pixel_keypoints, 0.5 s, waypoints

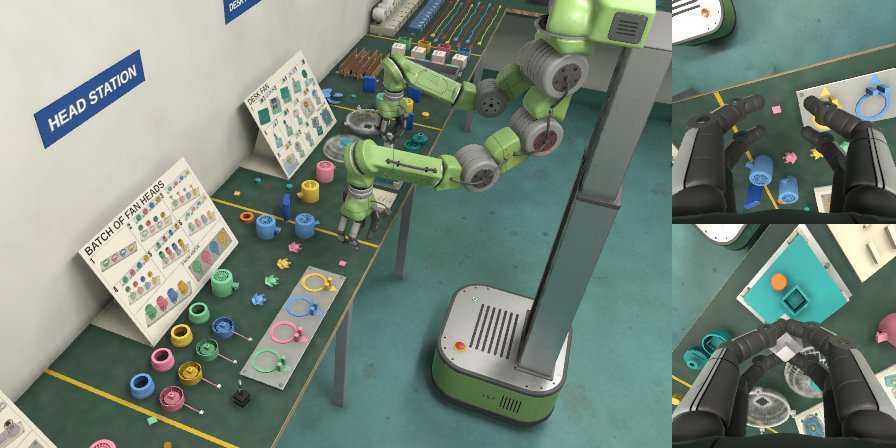R 180 -289 2026, -2 76 65, -90 26 -34, 0, tips 19 -2 146, 18 8 146, -18 9 145, -18 -7 145. L 57 37 1604, -2 77 64, -61 49 -62, 38, tips 18 27 146, 18 -27 147, -18 -27 146, -18 27 146. Base. Camera 1197, 3 -77 -64

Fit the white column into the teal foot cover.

R554332494553379494548381494t499517490i501473484m501475486r501524486 L523466500513528498528510501t500500500i500500499m500499500r500500500 B500500500
